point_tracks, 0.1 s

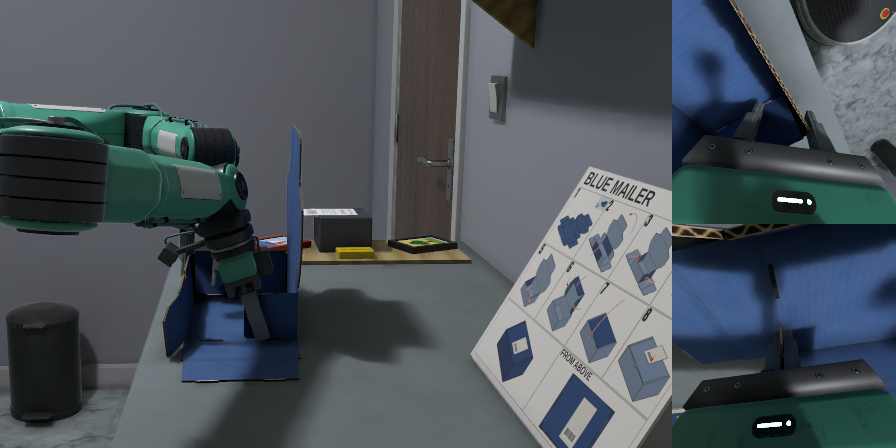R -107 152 1224, 29 93 21, -11 -18 98, 2. L -222 83 1425, -9 97 23, -83 -20 53, 58. Base. Camera 1255, 2 -98 -19
0: (233.5, 251.3, 1.199)
1: (260.0, 331.7, 1.214)
2: (259.6, 327.0, 1.235)
10: (205.1, 202.4, 1.398)
11: (184.0, 267.6, 1.446)
12: (219.0, 278.4, 1.404)
base: (0.000, 0.000, 0.000)

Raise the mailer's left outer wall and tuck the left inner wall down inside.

0: (234.8, 259.2, 1.202)
1: (260.2, 339.6, 1.216)
2: (259.6, 335.2, 1.236)
10: (209.5, 209.4, 1.395)
11: (183.4, 270.7, 1.447)
12: (217.8, 285.7, 1.408)
